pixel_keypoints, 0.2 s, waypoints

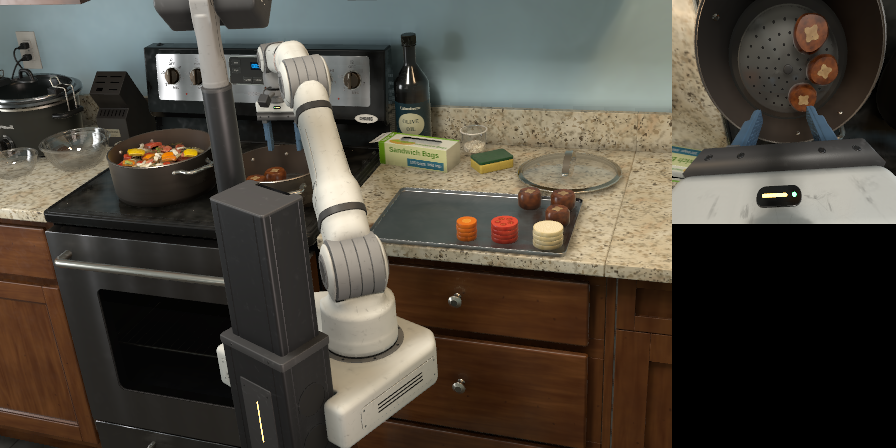R -126 -196 2293, 10 90 42, -97 -2 26, 63. Base. Camera 923, -10 -90 -43

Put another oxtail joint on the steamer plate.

R464307489486375490453378488 B500500500
